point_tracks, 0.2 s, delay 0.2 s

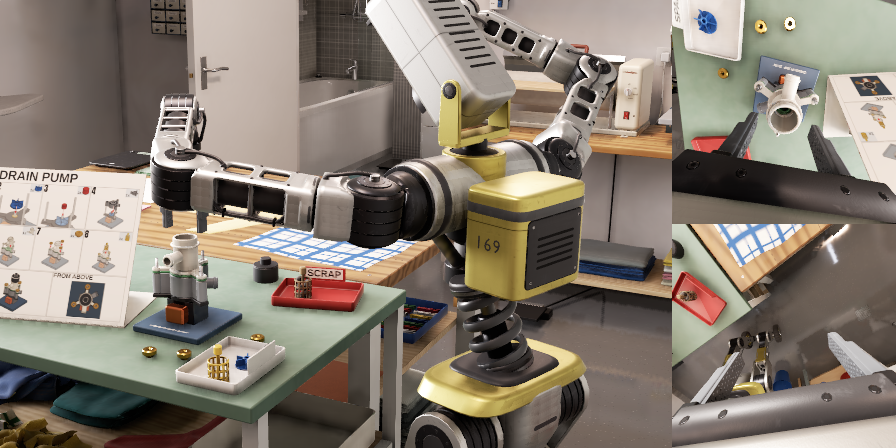R 257 -228 2061, 0 96 27, 74 -18 65, 110. L -279 -1 1828, 0 96 27, -89 -13 44, 66. Base. Camera 704, 0 -96 -27
0: (460.7, 55.2, 2.028)
1: (437.6, 116.9, 2.018)
2: (478.6, 110.0, 2.103)
10: (181.1, 158.6, 1.795)
11: (164.7, 219.4, 1.847)
12: (203.1, 225.3, 1.809)
base: (0.000, 0.000, 0.000)

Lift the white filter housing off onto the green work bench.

0: (460.6, 55.2, 2.028)
1: (437.5, 116.9, 2.018)
2: (478.6, 110.0, 2.103)
10: (181.5, 171.2, 1.802)
11: (165.2, 231.5, 1.853)
12: (203.5, 237.5, 1.816)
